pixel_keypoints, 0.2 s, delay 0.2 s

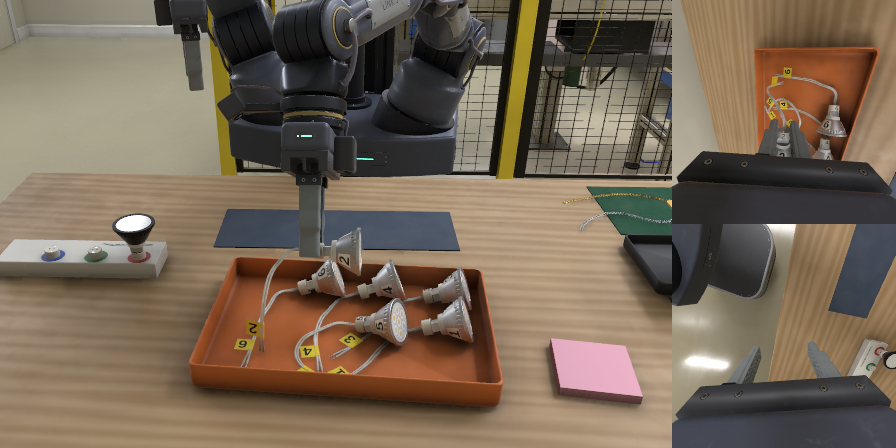R -214 -225 984, 0 87 49, 25 47 -85, 67. L -26 23 682, -1 100 -1, 11 2 99, 16. Camera 450, 0 -88 -48

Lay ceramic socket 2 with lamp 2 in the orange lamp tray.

R349154500357265500360289500 L460442534462605521459607546
